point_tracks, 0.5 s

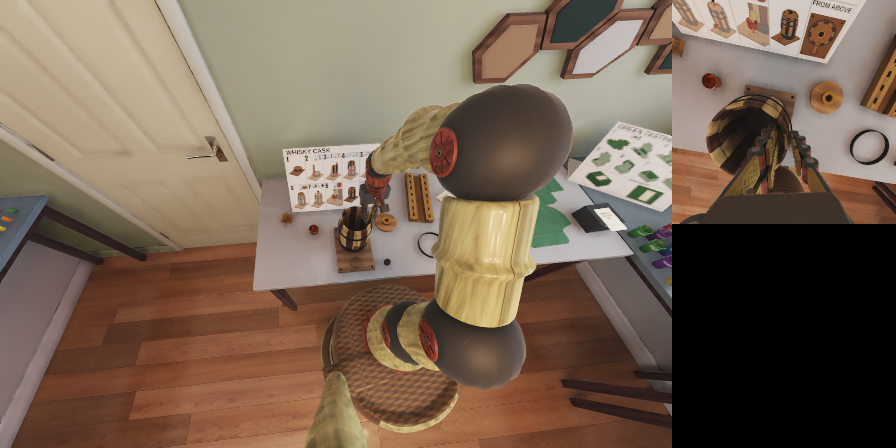R 126 -32 865, 0 49 87, 95 -28 16, 20. Base. Camera 942, 0 -50 -87
0: (372.1, 196.2, 0.760)
1: (362.9, 216.2, 0.862)
2: (372.5, 213.4, 0.868)
base: (0.000, 0.000, 0.000)

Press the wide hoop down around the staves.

0: (371.7, 198.6, 0.769)
1: (362.7, 218.1, 0.871)
2: (372.2, 215.4, 0.877)
